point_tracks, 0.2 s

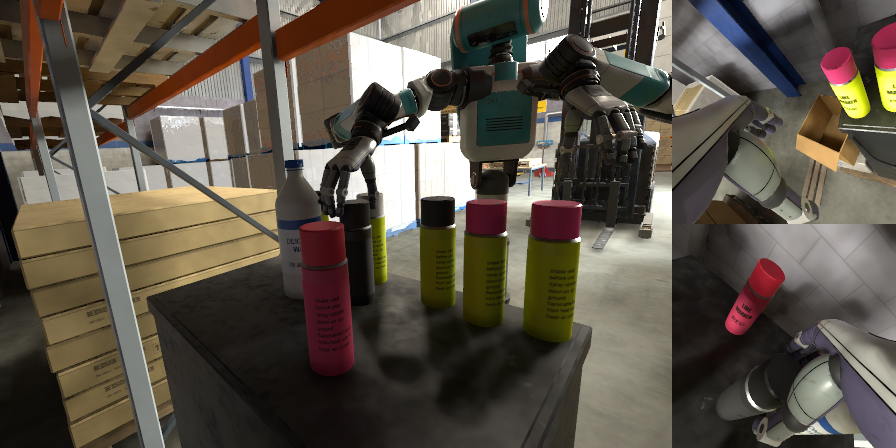R 38 -34 613, 8 98 21, -72 20 -67, 84, tips 15 -2 122, 21 97 121, 4 97 123, -12 97 120, -28 96 102. L 464 -121 581, 7 97 21, 2 -21 98, 93, tips 15 10 122, 21 -103 119, 4 -105 123, -13 -106 119, -28 -101 98. Camera 294, -7 -97 -21
0: (350.3, 142.0, 0.588)
1: (371.6, 201.5, 0.647)
2: (335.0, 210.2, 0.578)
3: (0.015, -0.002, 0.122)
4: (0.021, 0.097, 0.121)
5: (0.004, 0.097, 0.123)
6: (-0.012, 0.097, 0.120)
7: (-0.028, 0.096, 0.102)
10: (594.1, 88.0, 0.555)
11: (566.0, 157.2, 0.636)
12: (613.2, 157.9, 0.526)
13: (0.015, 0.010, 0.122)
14: (0.021, -0.103, 0.119)
15: (0.004, -0.105, 0.123)
16: (-0.013, -0.106, 0.119)
17: (-0.028, -0.101, 0.098)

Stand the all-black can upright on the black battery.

0: (350.4, 144.3, 0.588)
1: (371.7, 203.5, 0.648)
2: (335.1, 212.4, 0.578)
3: (0.015, -0.003, 0.122)
4: (0.021, 0.097, 0.122)
6: (-0.012, 0.098, 0.120)
7: (-0.029, 0.096, 0.102)
10: (594.3, 88.0, 0.555)
11: (566.2, 157.2, 0.636)
12: (613.4, 157.9, 0.526)
